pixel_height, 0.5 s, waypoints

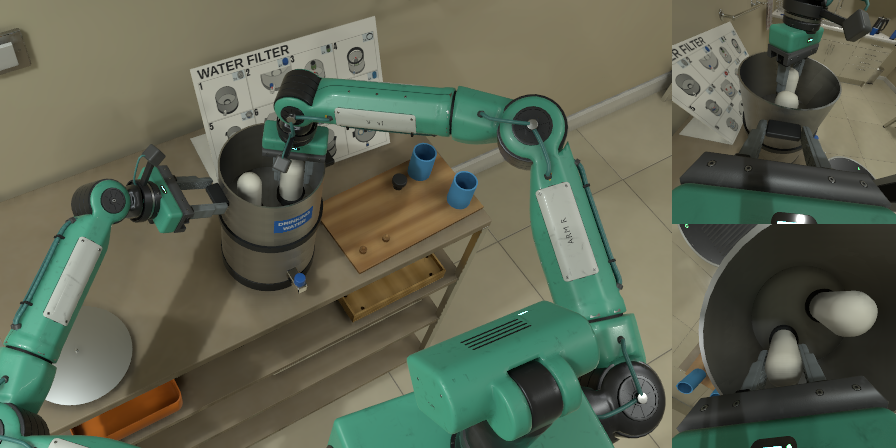R 31 1130 837, 0 100 0, -100 0 7, 44. L -108 1099 757, 77 46 45, 50 0 -86, 50. Base. Camera 1374, 8 84 54, 100 -10 0

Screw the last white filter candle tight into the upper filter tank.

R291173246501621500490 L211195275500499500490 B500500500
